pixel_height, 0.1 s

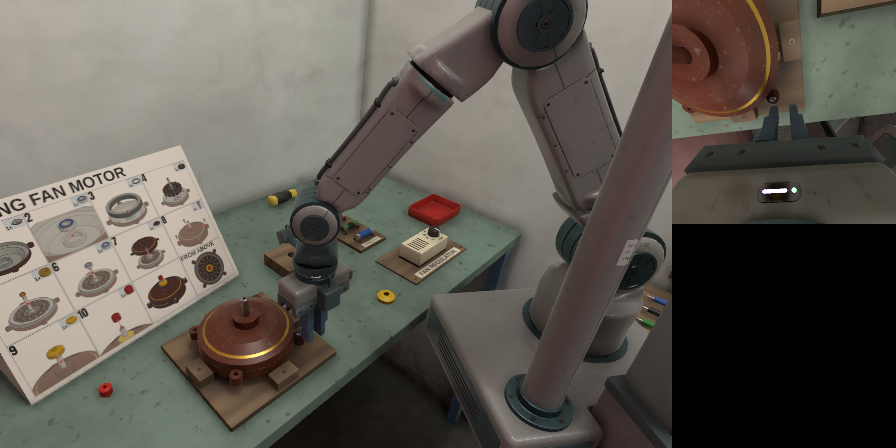R -12 524 535, 0 100 -1, 74 0 67, 15. Camera 590, 3 51 86, 100 -5 0

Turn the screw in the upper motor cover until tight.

R309329065500439500500
